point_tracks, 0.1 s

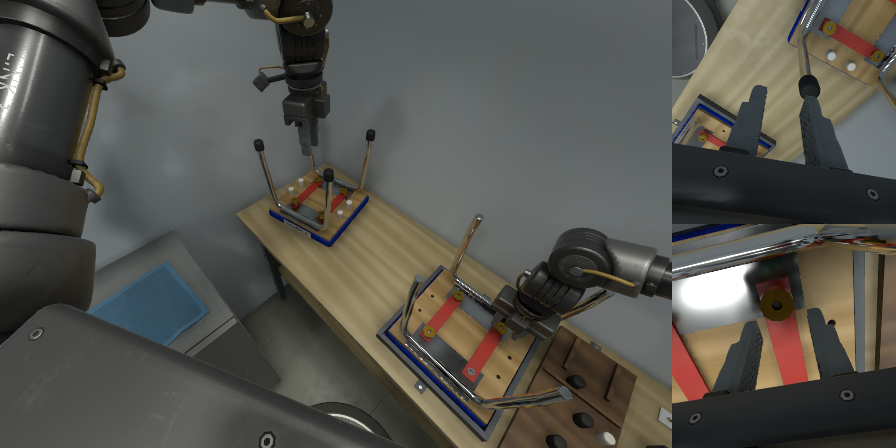R 410 250 646, 8 65 75, 70 50 -50, 39. L -58 -177 601, 1 65 76, 34 -72 61, 29. Base. Camera 754, 0 -65 -76
0: (528.1, 306.0, 0.556)
1: (492.7, 318.5, 0.661)
2: (517.5, 335.4, 0.632)
10: (304.2, 89.2, 0.510)
11: (313.5, 138.4, 0.616)
12: (304.8, 150.2, 0.587)
base: (0.000, 0.000, 0.000)

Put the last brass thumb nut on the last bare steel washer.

0: (530.5, 319.2, 0.545)
1: (491.3, 332.3, 0.646)
2: (519.1, 345.0, 0.625)
10: (304.5, 89.2, 0.510)
11: (313.7, 138.4, 0.616)
12: (305.0, 150.2, 0.586)
